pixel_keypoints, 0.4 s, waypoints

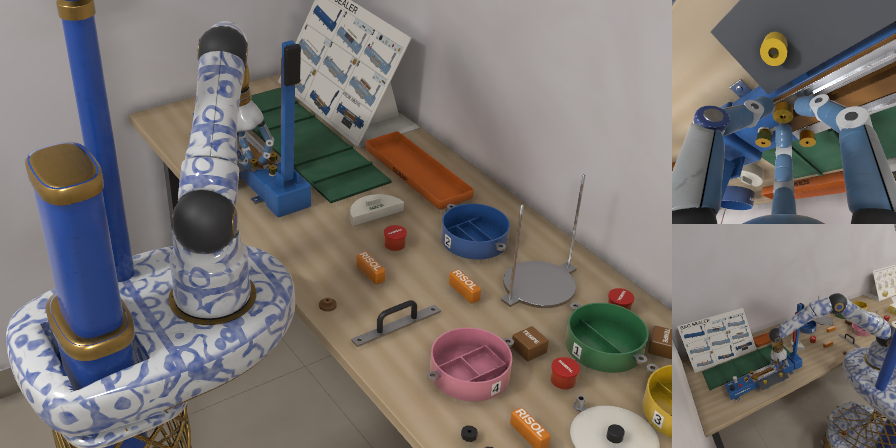R -194 -152 2243, 16 83 53, 54 -52 66, 24, tips 0 -20 147, 17 10 147, -17 10 147. Base. Camera 1245, 0 -82 -58

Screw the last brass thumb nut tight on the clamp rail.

R406333500412407502421397498t500505500i495497500m505497500 B500500500
